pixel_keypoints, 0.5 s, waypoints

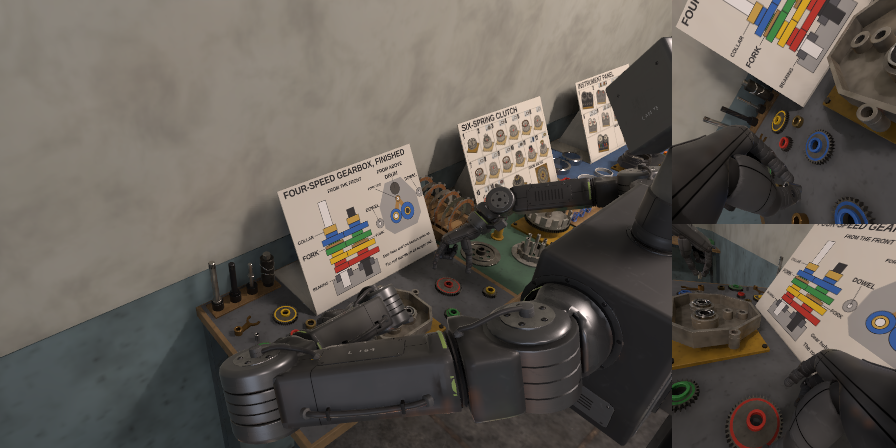R 287 108 1215, -11 98 17, -98 -13 14, 47, tips 13 -2 104, 12 80 105, 6 37 63, -8 34 55, -18 33 50. L -4 246 969, -23 86 45, 56 50 -67, 0, tips 13 -32 105, 13 -50 106, 6 -37 58, -8 -35 51, -18 -34 46. Base. Camera 825, 3 -82 -57

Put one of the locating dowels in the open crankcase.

R620493500t500500500i500500500m500500499r500500500l500500500 L550577542538653537531645536t501494498i501506498m500500500r500500500l500500500 B500500500
